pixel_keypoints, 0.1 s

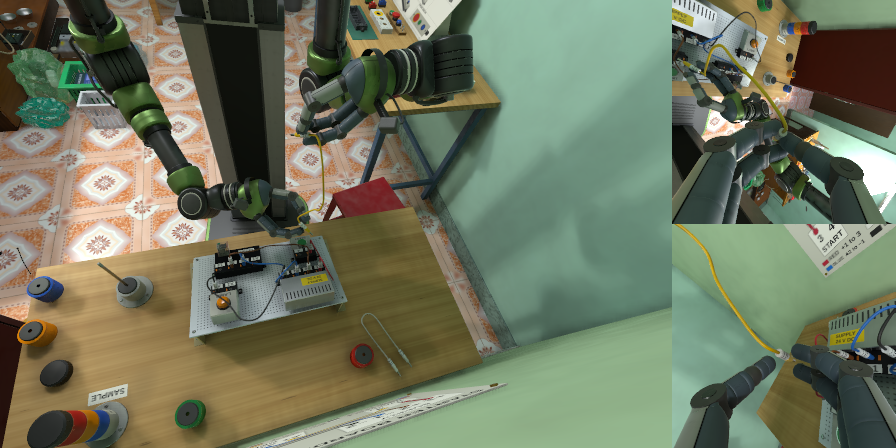R -81 -1 696, 88 48 -4, -46 87 18, 16, tips 0 -17 146, 12 16 147, -12 16 147. L -47 -149 489, -83 45 34, -45 -17 -88, 0, tips 0 4 143, 12 -11 147, -12 -2 143. Base. Camera 801, 13 -50 -86

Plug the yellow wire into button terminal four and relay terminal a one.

R417460498468486498459511499t500500500i500500500m500500500 L535288500465352496474362504t500486493i500517492m500505497 B500500500
